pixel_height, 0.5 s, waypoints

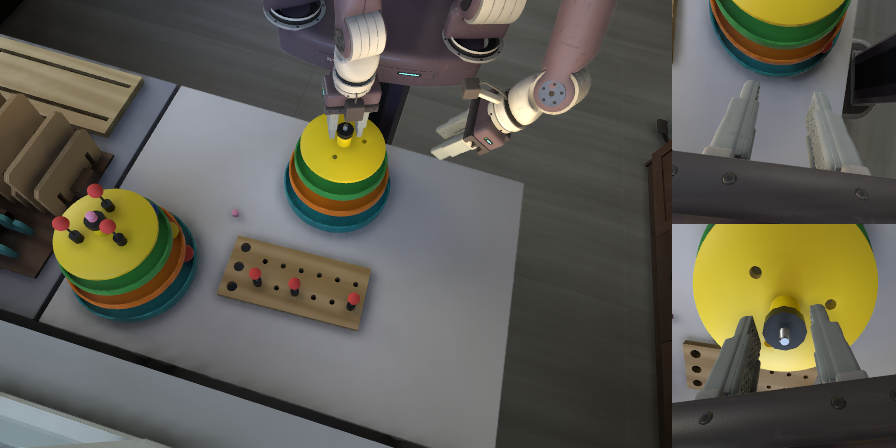R 70 668 525, 0 100 1, 99 0 14, 43. L 251 642 486, -51 84 16, 30 0 95, 40. Base. Camera 887, 7 90 43, 100 -8 0

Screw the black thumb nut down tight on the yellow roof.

R344127219501372498500 L442140245 B500500500
